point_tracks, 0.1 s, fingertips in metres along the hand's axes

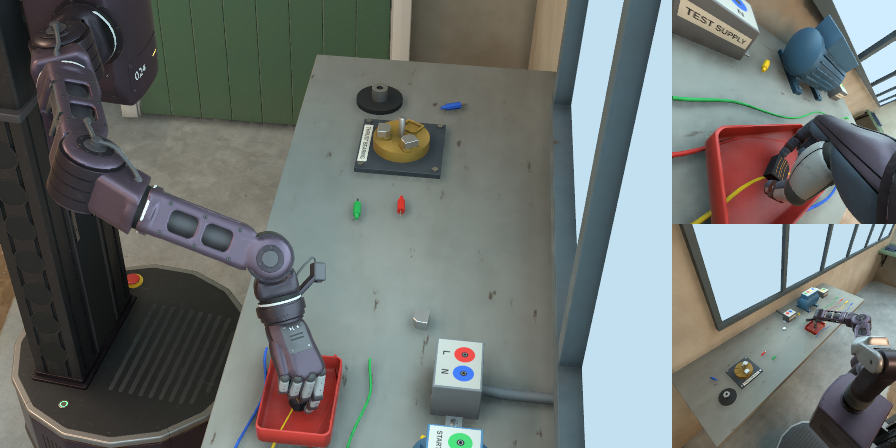R -47 234 1456, -11 80 59, 51 56 -65, 20, tips 12 16 104, 12 61 106, 6 37 55, -8 35 48, -19 35 43. Base. Camera 1148, -1 -76 -65
0: (308.8, 329.7, 1.385)
1: (293.0, 384.9, 1.469)
2: (307.5, 404.5, 1.443)
3 thumb: (0.012, 0.016, 0.104)
4 index: (0.012, 0.061, 0.106)
5 middle: (0.006, 0.037, 0.055)
6 ring: (-0.008, 0.035, 0.048)
7 little: (-0.019, 0.035, 0.043)
base: (0.000, 0.000, 0.000)

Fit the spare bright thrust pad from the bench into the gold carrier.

0: (308.8, 329.7, 1.385)
1: (293.1, 385.0, 1.469)
2: (307.5, 404.4, 1.443)
4 index: (0.012, 0.062, 0.106)
5 middle: (0.006, 0.036, 0.061)
6 ring: (-0.008, 0.034, 0.053)
7 little: (-0.018, 0.033, 0.048)
